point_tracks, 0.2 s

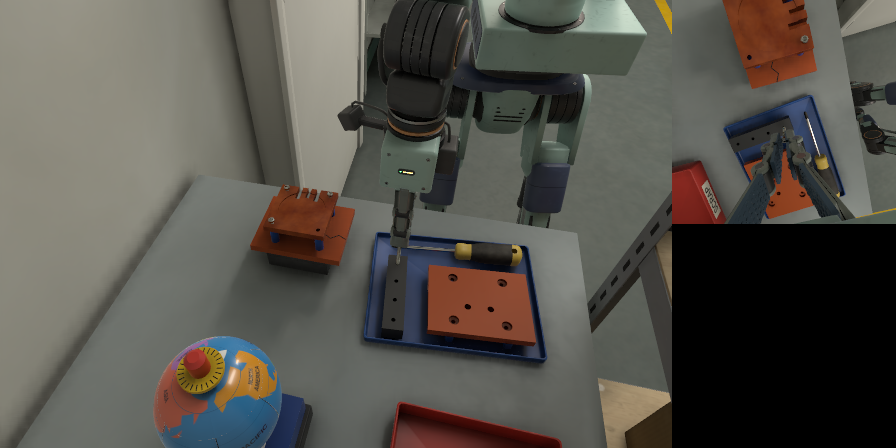R 93 10 631, 3 67 74, 25 -73 64, 7. Base. Camera 589, -3 -66 -75
0: (408.6, 165.6, 0.541)
1: (398.8, 237.0, 0.622)
2: (401.8, 222.8, 0.640)
base: (0.000, 0.000, 0.000)

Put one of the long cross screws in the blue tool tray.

0: (408.4, 167.6, 0.544)
1: (399.0, 236.5, 0.627)
2: (401.1, 226.3, 0.639)
